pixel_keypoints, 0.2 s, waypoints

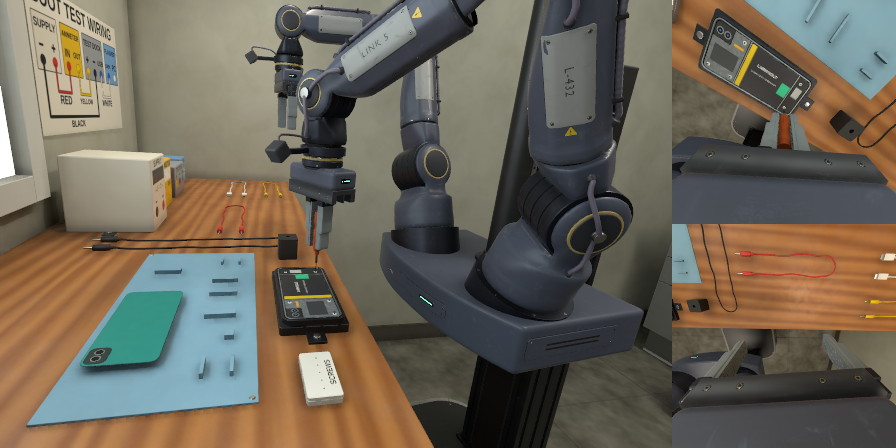R -123 -250 909, -7 96 27, -32 -28 90, 110. L -30 26 598, -7 96 27, -65 -25 71, 14. Camera 1085, 7 -96 -27

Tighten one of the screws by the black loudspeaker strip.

R452272500455350500445348500 L485414501480520497481525505
